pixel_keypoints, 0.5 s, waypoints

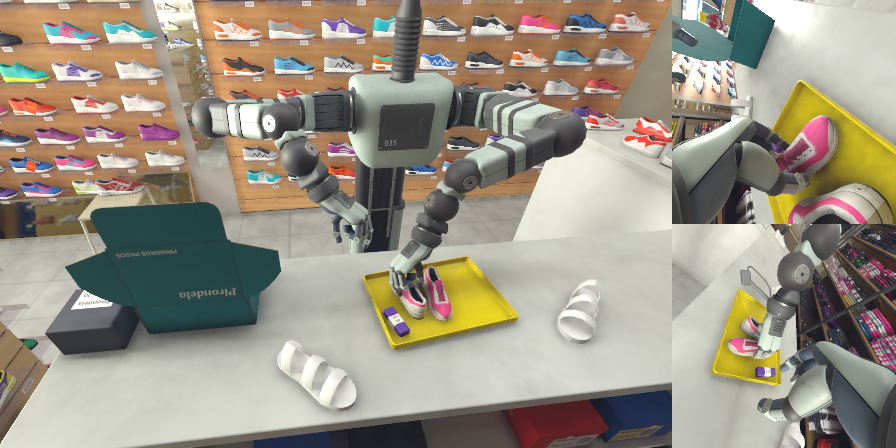R 33 35 662, 3 85 53, 94 16 -31, 29, tips 13 11 104, 13 68 106, 5 36 62, -8 34 55. L 165 146 724, 21 91 36, 93 -30 21, 24, tips 13 -12 105, 13 -62 106, 5 -36 62, -9 -34 56. Base. Camera 586, -1 -81 -59

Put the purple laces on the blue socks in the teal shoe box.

R515446500503520501527527499t500500500i500499500m500500500r500500500 L564525500575592497566598503t500486498i501514497m500500499r500500498 B500500500
